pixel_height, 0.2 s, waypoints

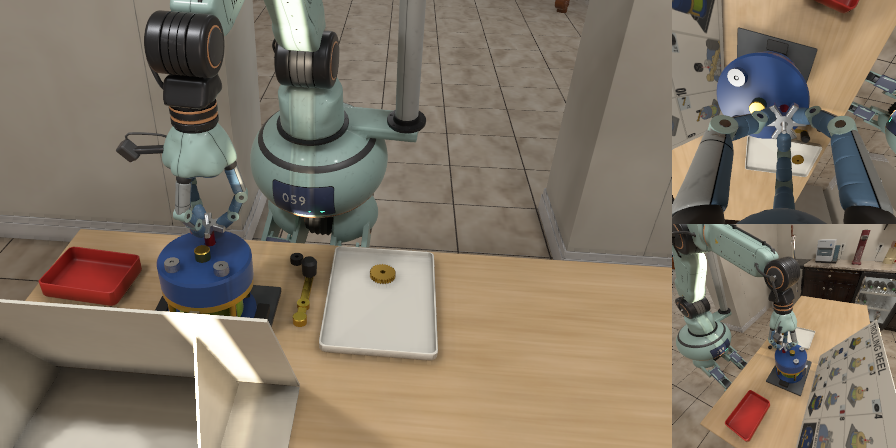R -179 493 723, -1 100 0, 40 1 92, 23, tips 0 -19 146, 17 10 146, -17 10 146. Base. Camera 661, 0 57 82, 100 0 0

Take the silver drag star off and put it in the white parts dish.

R206214178500501500486t500510496i488493494m512494494 B499500500
